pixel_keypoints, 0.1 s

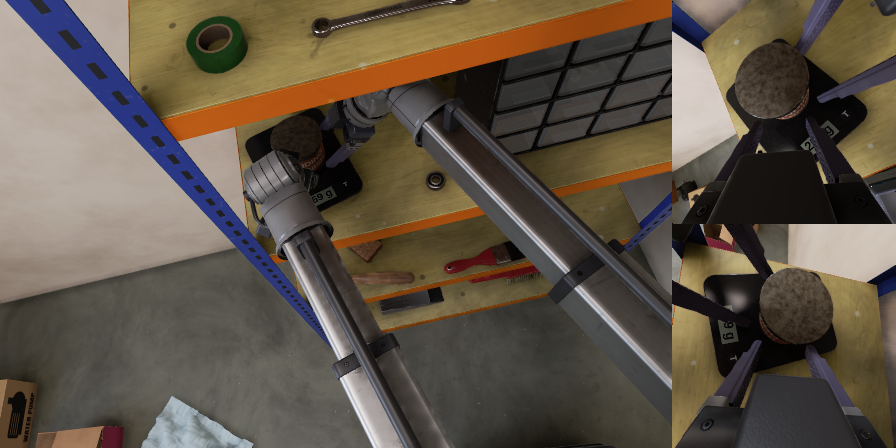R -12 -148 902, -38 25 89, -16 -97 20, 62. L -75 -90 887, 4 -13 99, 97 23 -1, 62. Camera 1242, -15 -40 -91

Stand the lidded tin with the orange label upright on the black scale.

R538348481510429479504351485 L456456476493453478438436479
